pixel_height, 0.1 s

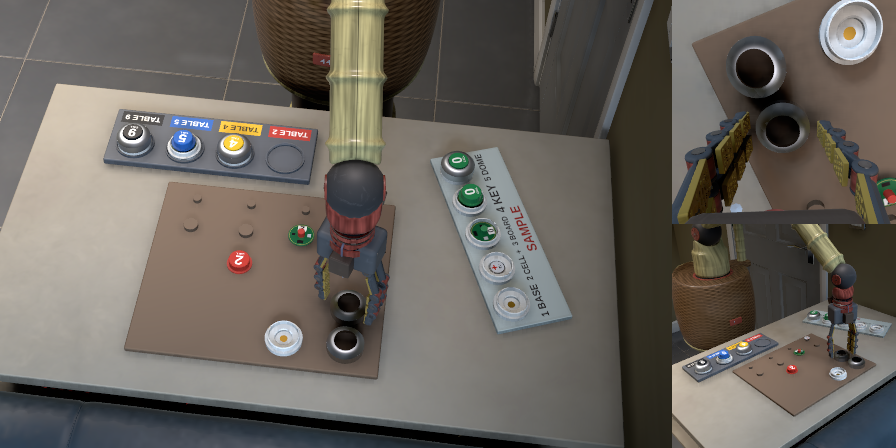R 50 1383 880, 0 100 1, -91 0 41, 69. Base. Camera 1426, 2 80 59, 100 -2 0

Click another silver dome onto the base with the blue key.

R348300035500500500500 B500500500
